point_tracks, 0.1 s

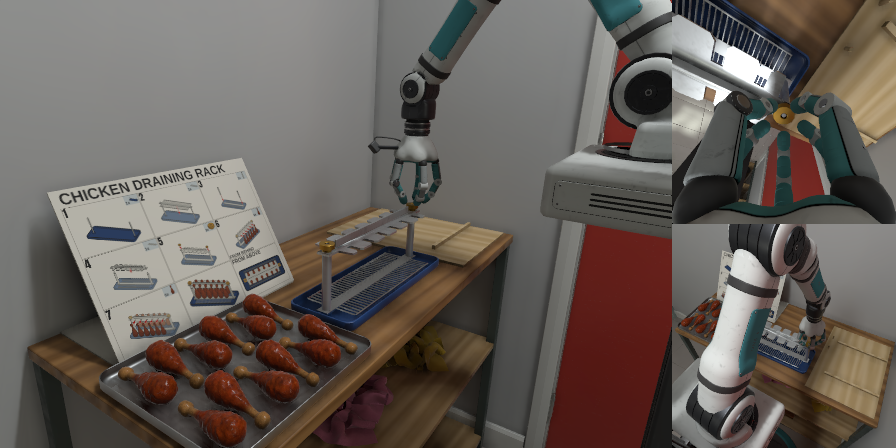R 185 -65 1150, -1 95 30, 86 -14 49, 36, tips 0 -26 147, 25 -8 147, 15 21 146, -16 21 146, -25 -8 147. Base. Camera 1234, 2 -95 -30
0: (415.0, 146.2, 1.114)
1: (402.6, 197.4, 1.137)
2: (420.8, 194.7, 1.164)
3: (0.000, -0.026, 0.147)
4: (0.025, -0.008, 0.147)
5: (0.015, 0.021, 0.146)
6: (-0.016, 0.021, 0.146)
7: (-0.025, -0.008, 0.147)
base: (0.000, 0.000, 0.000)

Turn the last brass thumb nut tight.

0: (414.5, 149.5, 1.117)
1: (402.4, 200.6, 1.139)
2: (420.1, 197.6, 1.168)
4: (0.024, -0.008, 0.147)
5: (0.016, 0.021, 0.146)
